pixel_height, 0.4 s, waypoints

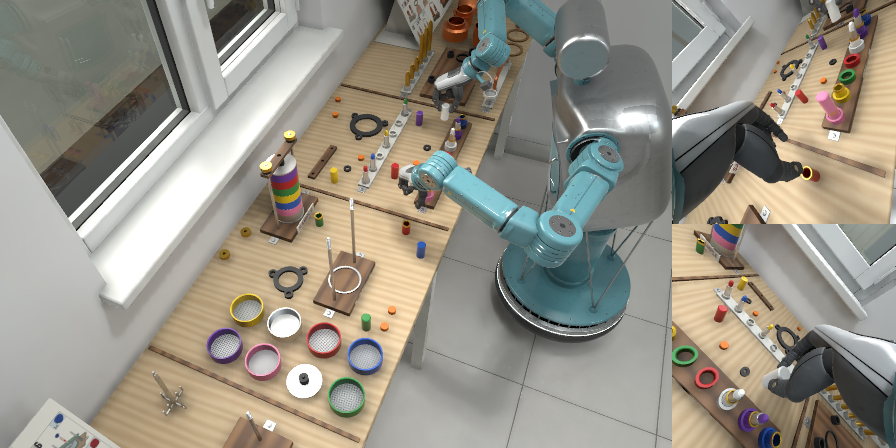R 266 1031 1302, 0 100 0, -96 0 29, 8, tips 15 30 124, 15 61 125, 7 45 63. L 142 1059 974, 0 100 1, 50 0 -87, 24, tips 15 -20 124, 15 -74 125, 6 -43 74. Base. Camera 1177, -4 76 64, 100 5 0

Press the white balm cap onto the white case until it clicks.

R454112150500487499492t501514496i502486495m500500500 L406209092499500501501t500500500i500500500m500500500 B500500500
